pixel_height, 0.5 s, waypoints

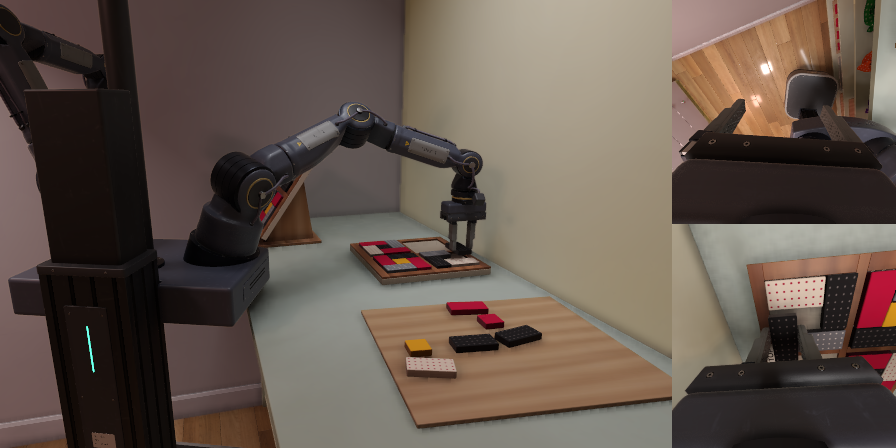R 338 375 1237, 0 100 1, -97 0 -25, 38. L -646 123 1354, 0 100 0, 99 0 -13, 110. Base. Camera 436, 0 25 97, 100 1 0

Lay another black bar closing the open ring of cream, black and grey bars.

R460247054500500500494 L108149314500500500500
